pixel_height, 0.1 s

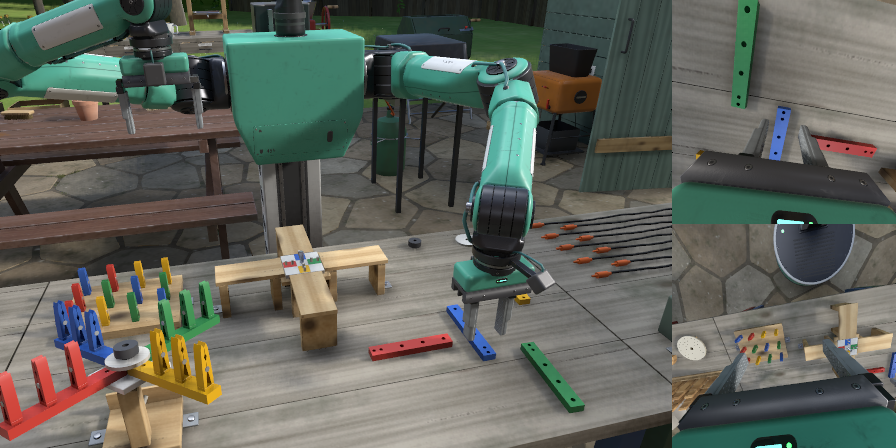R -317 246 920, 1 100 0, 97 -1 24, 110. L 232 515 657, 0 100 1, -97 1 -24, 44. Base. Camera 566, -1 44 90, 100 1 0

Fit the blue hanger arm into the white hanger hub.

R165123320500500500500 L484329047499500500500 B500500500
